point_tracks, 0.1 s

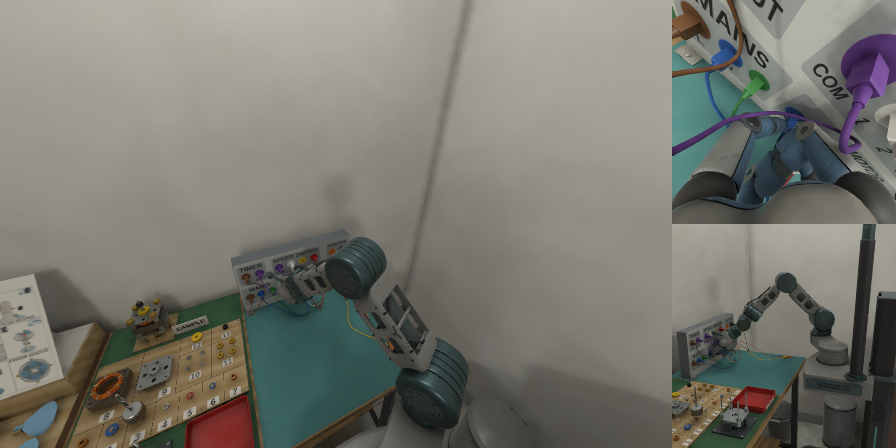R -185 265 905, -30 31 90, 90 -22 37, 0, tips 0 -10 157, -23 0 94, 0 9 157, 17 0 122. Base. Camera 762, 0 -86 -51
0: (292.9, 287.2, 0.796)
1: (286.7, 289.5, 0.901)
2: (291.5, 287.8, 0.909)
3: (0.000, -0.010, 0.157)
4: (-0.023, 0.000, 0.094)
5: (0.000, 0.009, 0.157)
6: (0.017, 0.000, 0.122)
base: (0.000, 0.000, 0.000)

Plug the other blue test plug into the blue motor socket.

0: (291.9, 284.5, 0.805)
1: (283.5, 287.2, 0.906)
2: (292.8, 284.1, 0.921)
3: (0.000, -0.020, 0.155)
4: (-0.024, 0.000, 0.099)
5: (0.000, 0.017, 0.157)
6: (0.024, 0.000, 0.108)
